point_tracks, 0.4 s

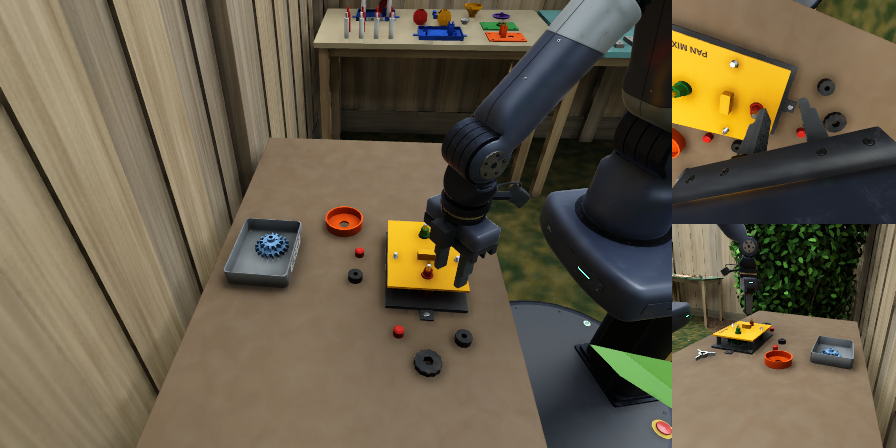R 187 75 719, 2 76 65, 49 56 -67, 38. Base. Camera 617, -2 -77 -64
0: (462.0, 211.7, 0.641)
1: (438.4, 258.2, 0.738)
2: (462.1, 280.6, 0.699)
base: (0.000, 0.000, 0.000)

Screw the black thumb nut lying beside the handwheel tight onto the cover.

0: (481.7, 258.4, 0.612)
1: (448.6, 307.0, 0.699)
2: (485.7, 320.5, 0.678)
